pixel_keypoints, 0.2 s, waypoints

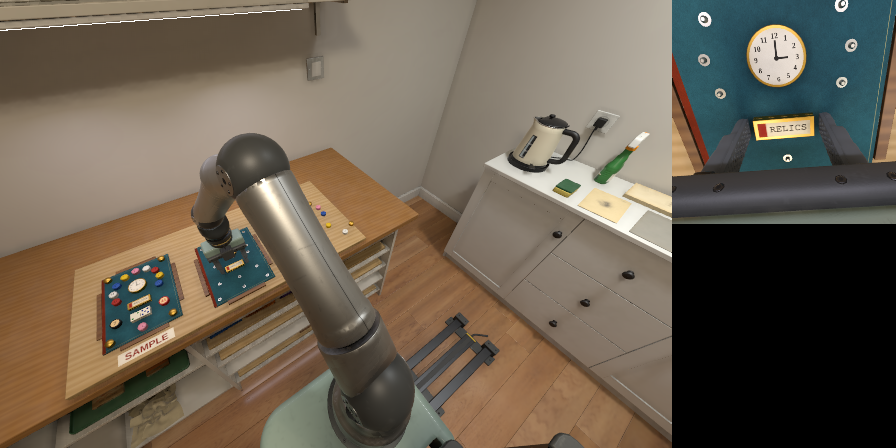R -330 130 800, 1 70 71, 83 -40 38, 67. Base. Camera 699, 0 -70 -72

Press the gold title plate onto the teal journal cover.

R385521498385566500409550496 B500500500
